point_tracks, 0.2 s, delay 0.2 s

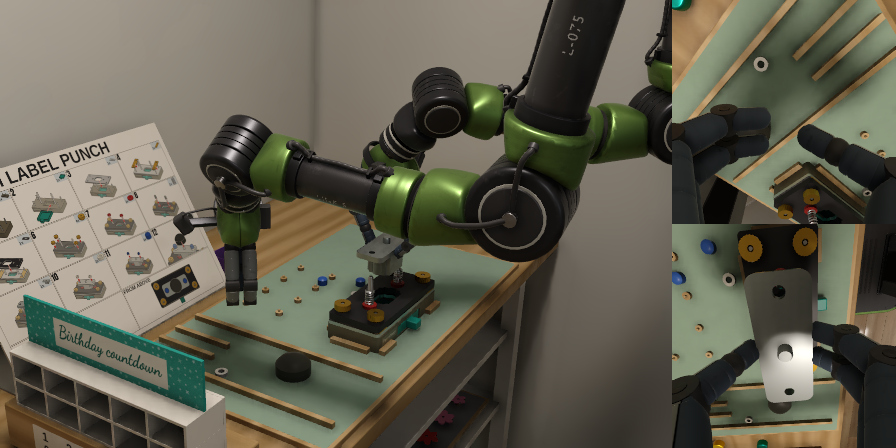R 76 26 1252, -3 93 37, 85 22 -48, 38, tips 0 -27 144, 12 28 146, -12 28 146. L -132 100 1141, -2 93 37, -15 -36 92, 20, tips 0 19 129, 12 -18 130, -12 -18 131. Base. Camera 630, 2 -93 -37
0: (389.4, 164.3, 1.208)
1: (368.7, 235.8, 1.266)
2: (402.3, 244.5, 1.238)
3: (0.000, -0.027, 0.144)
4: (0.012, 0.028, 0.146)
5: (-0.012, 0.028, 0.146)
10: (237.7, 214.0, 1.097)
11: (239.0, 289.1, 1.159)
12: (240.1, 301.9, 1.123)
13: (0.000, 0.019, 0.129)
14: (0.012, -0.018, 0.130)
15: (-0.012, -0.018, 0.131)
base: (0.000, 0.000, 0.000)

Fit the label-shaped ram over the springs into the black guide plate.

0: (388.6, 178.5, 1.215)
1: (372.4, 250.0, 1.270)
2: (397.2, 256.6, 1.250)
3: (0.000, -0.001, 0.134)
4: (0.012, 0.006, 0.140)
5: (-0.012, 0.006, 0.140)
10: (236.6, 214.5, 1.098)
11: (238.1, 289.6, 1.160)
12: (239.2, 302.4, 1.123)
14: (0.012, -0.018, 0.131)
15: (-0.012, -0.018, 0.130)
